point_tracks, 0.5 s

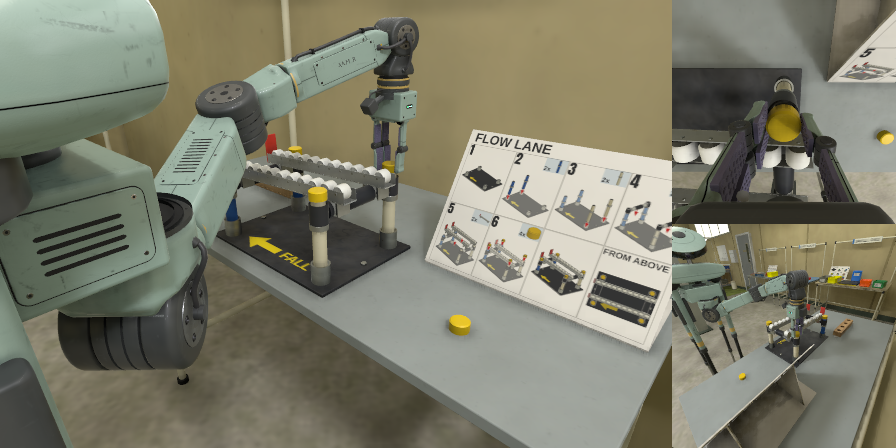R 116 -132 944, 2 91 42, 70 29 -66, 34. Base. Camera 485, -2 -91 -42
0: (391.5, 103.4, 0.894)
1: (380.0, 158.5, 0.962)
2: (399.6, 163.4, 0.927)
base: (0.000, 0.000, 0.000)

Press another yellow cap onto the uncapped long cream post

0: (391.7, 104.6, 0.895)
1: (386.2, 161.1, 0.952)
2: (393.7, 163.0, 0.938)
